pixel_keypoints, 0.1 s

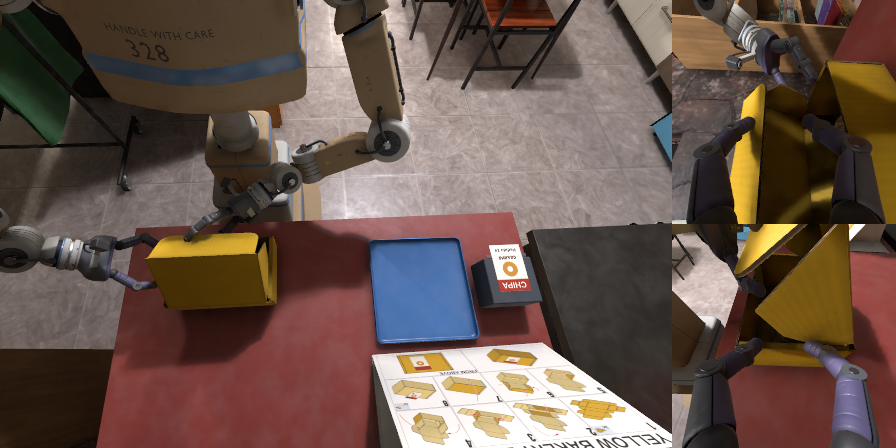R -385 90 702, 77 19 61, 6 93 -37, 47, tips 0 -33 146, 0 31 147. L -298 37 683, -75 62 -23, -6 28 96, 55, tips 0 30 146, 0 -42 147. Base. Camera 800, 5 -37 -93

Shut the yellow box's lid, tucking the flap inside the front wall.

R265549513332536516327584513t500502500i500504501 L406470480366521475360521531t500484495i500528494 B500500500
